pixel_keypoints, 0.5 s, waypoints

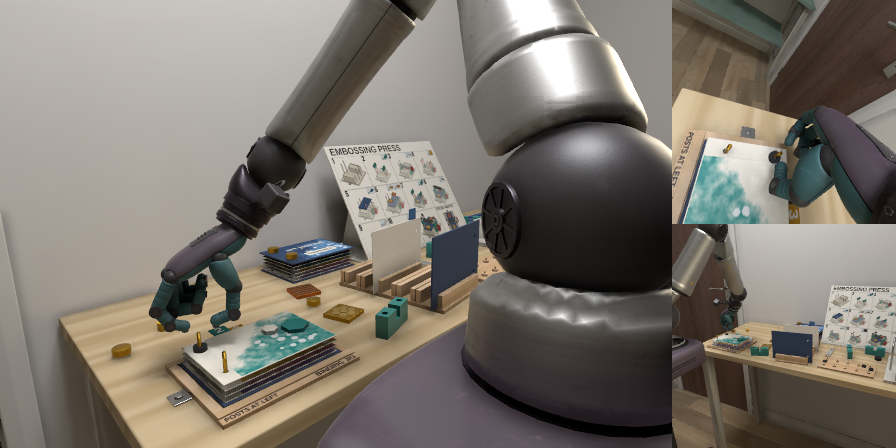R -171 136 543, 4 99 14, -94 9 -34, 12, tips 17 28 107, 17 67 108, 6 43 74, -10 41 65, -22 40 59. Base. Camera 298, -3 -98 -21

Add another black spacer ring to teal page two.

R472432680493550659469553677t500500500i500500500m500500500r500500500l500499500 B500500500
